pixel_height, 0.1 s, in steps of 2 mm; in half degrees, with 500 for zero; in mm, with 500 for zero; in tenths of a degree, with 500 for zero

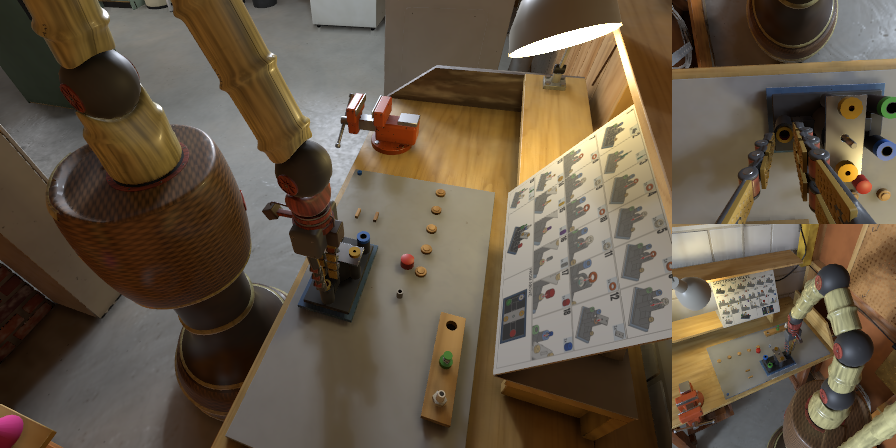R -73 615 414, 0 100 0, 34 0 94, 24. Base. Camera 1522, -6 74 67, 100 8 0

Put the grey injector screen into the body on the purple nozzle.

R330276457 B500500500
